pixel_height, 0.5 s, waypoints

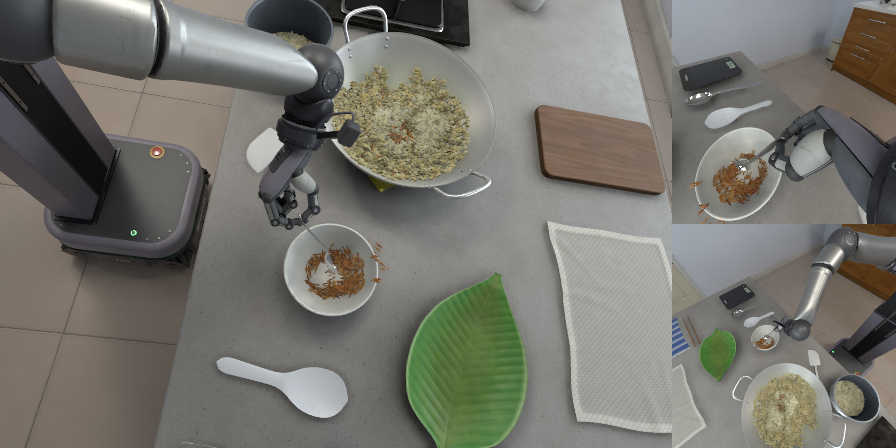R 34 539 208, 45 73 -51, -87 23 -44, 0, tips 15 32 90, 16 42 91, 5 38 52, -8 37 47. Camera 682, 14 92 36, 99 -15 0

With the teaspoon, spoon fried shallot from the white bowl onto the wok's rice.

R297230135499502500500t501508496i502493495m500499501r500500500
